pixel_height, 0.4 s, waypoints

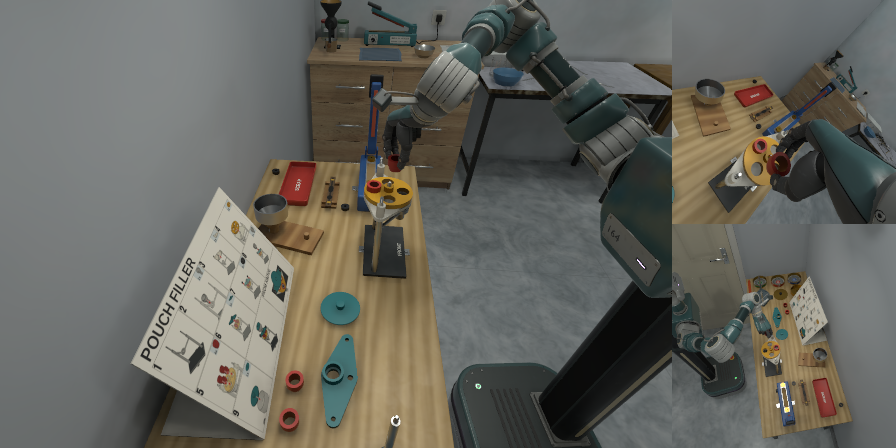R 132 400 683, -1 100 1, -27 -1 96, 29, tips 15 25 124, 24 68 126, 6 69 125, -10 43 56, -22 42 51. Base. Camera 734, 0 65 76, 100 0 0

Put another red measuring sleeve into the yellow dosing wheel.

R405170270500512500486t502513497i499492498m500495498r500500500l500500500 B500501500
